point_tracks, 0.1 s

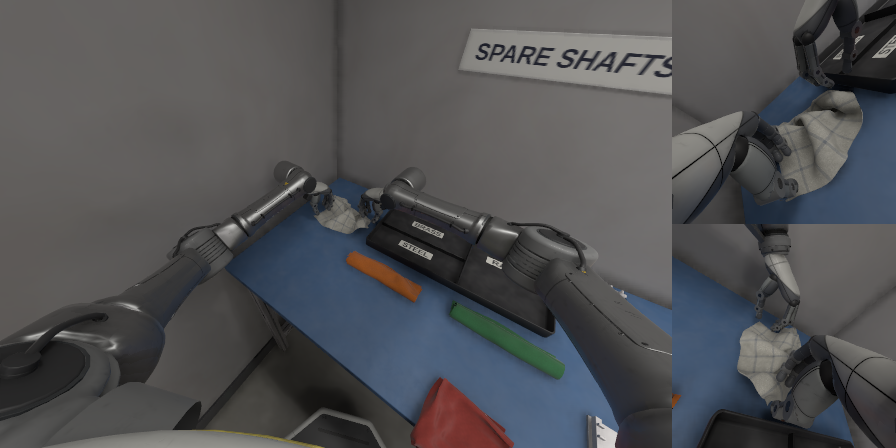R 123 -27 838, -2 70 71, -64 -56 53, 28, tips 15 29 134, 25 73 135, 6 73 135, -11 73 132. L -53 -58 899, 3 70 71, -75 49 -45, 34, tips 14 -26 134, 25 -76 135, 7 -76 136, -11 -76 131. Base. Head 12 44. Camera 635, 0 -71 -70
0: (372.5, 190.0, 0.752)
1: (372.7, 219.4, 0.825)
2: (363.5, 212.4, 0.851)
3: (0.015, 0.029, 0.134)
4: (0.025, 0.073, 0.135)
5: (0.006, 0.073, 0.135)
6: (-0.011, 0.073, 0.132)
10: (319.6, 183.8, 0.813)
11: (316.6, 211.6, 0.887)
12: (327.0, 205.5, 0.911)
13: (0.014, -0.026, 0.134)
14: (0.025, -0.076, 0.135)
15: (0.007, -0.076, 0.136)
16: (-0.011, -0.076, 0.131)
base: (0.000, 0.000, 0.000)
head: (0.209, 0.769)

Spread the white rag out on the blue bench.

0: (371.6, 190.1, 0.759)
1: (372.0, 219.0, 0.833)
2: (362.7, 212.2, 0.858)
3: (0.015, 0.028, 0.134)
10: (319.6, 184.3, 0.821)
11: (316.5, 211.8, 0.894)
12: (327.0, 205.8, 0.918)
head: (0.207, 0.771)
